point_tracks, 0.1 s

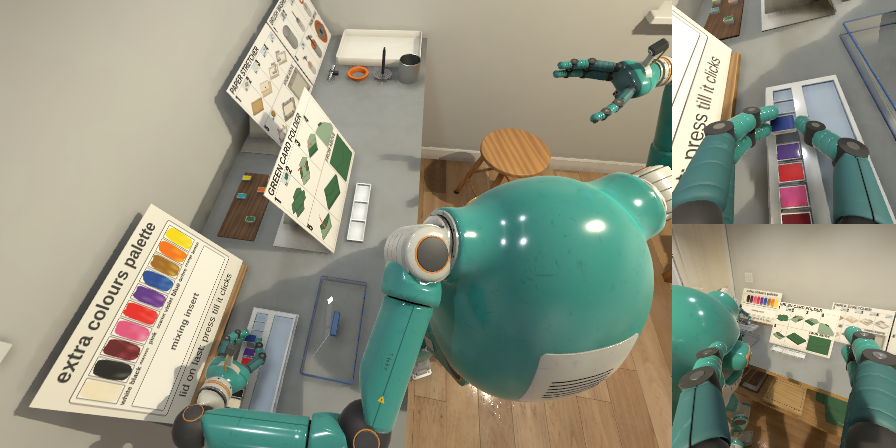R 530 -287 685, -97 23 6, -18 -88 43, 126, tips 0 -75 146, 12 74 147, -12 74 147. L -213 286 775, 16 -30 94, 94 33 -5, 21, tips 0 20 146, 12 -14 146, -12 -21 147. Base. Camera 847, -7 -53 -84
0: (635.5, 76.8, 0.678)
1: (596.8, 115.7, 0.654)
2: (562.2, 68.3, 0.717)
3: (0.000, -0.075, 0.146)
4: (0.012, 0.074, 0.147)
5: (-0.012, 0.074, 0.147)
10: (224.8, 376.4, 0.662)
11: (256.2, 342.1, 0.774)
12: (240.8, 336.3, 0.776)
13: (0.000, 0.020, 0.146)
14: (0.012, -0.014, 0.146)
15: (-0.012, -0.021, 0.147)
base: (0.000, 0.000, 0.000)

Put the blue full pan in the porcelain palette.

0: (635.4, 76.8, 0.678)
1: (596.8, 115.7, 0.654)
2: (562.1, 68.3, 0.717)
10: (225.4, 379.6, 0.666)
11: (253.4, 343.8, 0.778)
12: (243.9, 340.2, 0.779)
13: (0.000, 0.016, 0.144)
15: (-0.012, -0.016, 0.145)
